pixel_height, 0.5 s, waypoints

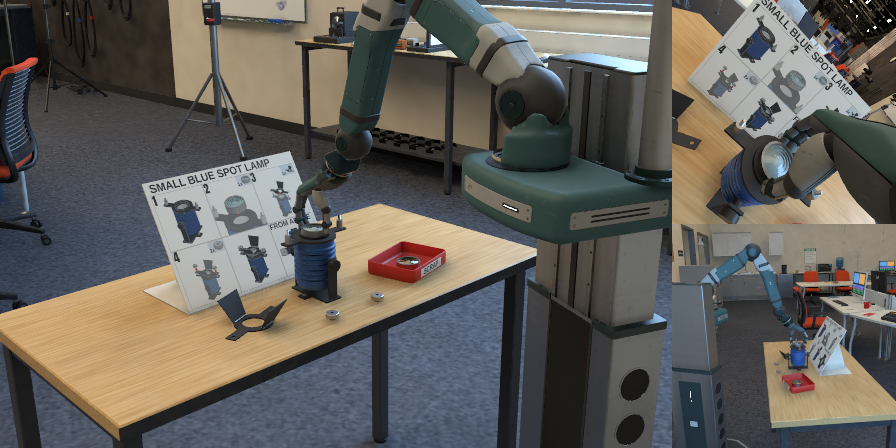R -61 585 1760, 0 100 0, -70 0 72, 55, tips 14 10 125, 21 80 126, 4 78 125. Base. Camera 745, -1 31 95, 100 2 0

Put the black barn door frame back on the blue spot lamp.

R312225160500500500520t501492500i500511500m500512501 B500500500
